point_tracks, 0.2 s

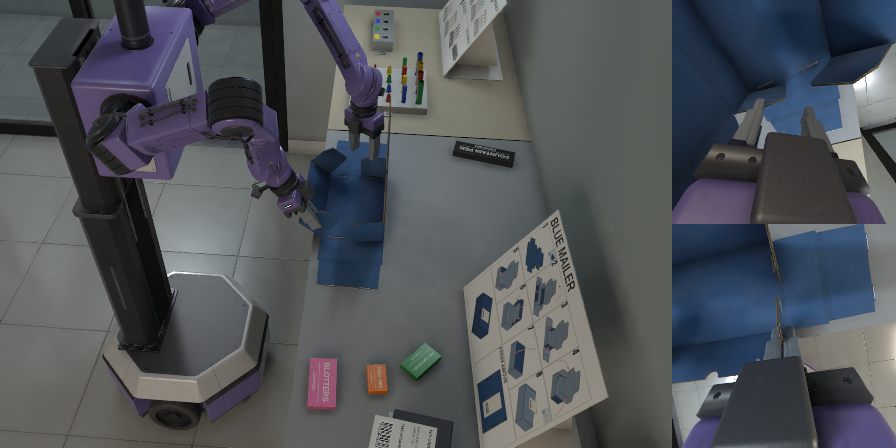R -50 -6 1584, 50 64 58, -9 71 -70, 6. L 76 -198 1744, 4 71 70, -76 -43 48, 54. Base. Camera 1175, 2 -70 -71
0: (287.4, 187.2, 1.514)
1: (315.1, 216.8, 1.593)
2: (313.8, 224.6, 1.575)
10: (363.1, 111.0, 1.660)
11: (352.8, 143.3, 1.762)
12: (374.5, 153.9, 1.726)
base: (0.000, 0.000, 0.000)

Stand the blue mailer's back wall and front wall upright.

0: (299.3, 185.6, 1.507)
1: (318.9, 218.7, 1.590)
2: (318.0, 224.5, 1.576)
10: (363.5, 112.4, 1.663)
11: (352.8, 144.3, 1.765)
12: (374.5, 155.0, 1.730)
